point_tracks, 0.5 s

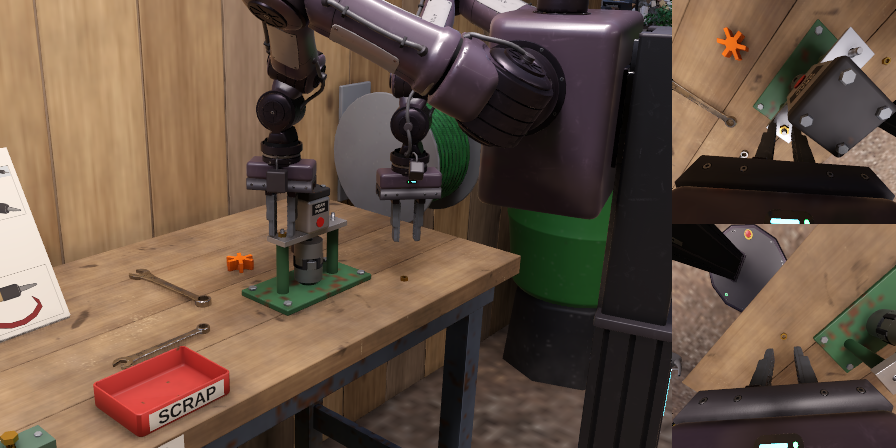R 129 18 1411, -1 94 33, -99 3 -13, 28. L -93 8 1317, -2 94 33, 99 7 -14, 21. Base. Camera 578, 1 -94 -33
0: (408.2, 169.8, 1.371)
1: (417.9, 232.4, 1.414)
2: (392.5, 233.2, 1.408)
10: (280.6, 159.8, 1.277)
11: (292.8, 228.4, 1.314)
12: (269.6, 226.8, 1.319)
base: (0.000, 0.000, 0.000)

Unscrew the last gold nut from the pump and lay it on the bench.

0: (408.1, 169.7, 1.371)
1: (417.8, 232.3, 1.413)
2: (392.4, 233.1, 1.407)
10: (280.4, 160.1, 1.276)
11: (284.8, 231.7, 1.298)
12: (277.3, 224.1, 1.334)
